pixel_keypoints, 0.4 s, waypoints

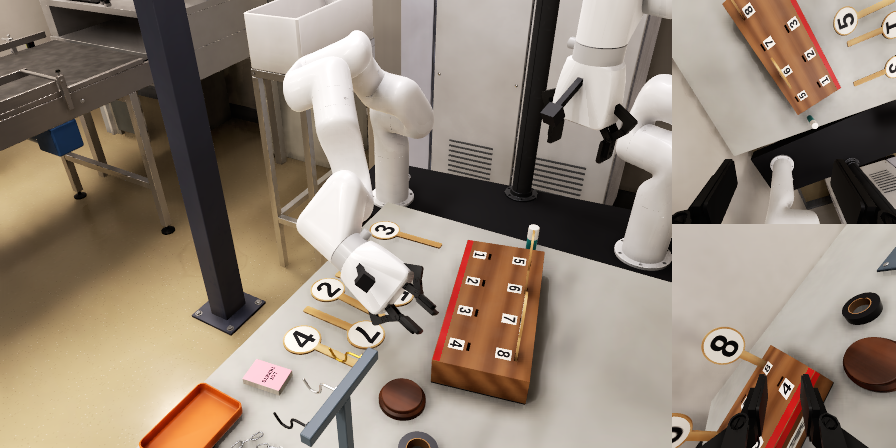R 140 154 982, 69 61 -39, -60 78 16, 34. L 419 -138 987, 4 82 57, -58 -44 68, 89. Camera 1628, -6 -82 -56

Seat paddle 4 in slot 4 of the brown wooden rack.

R509547509556613503539639525 L754280500
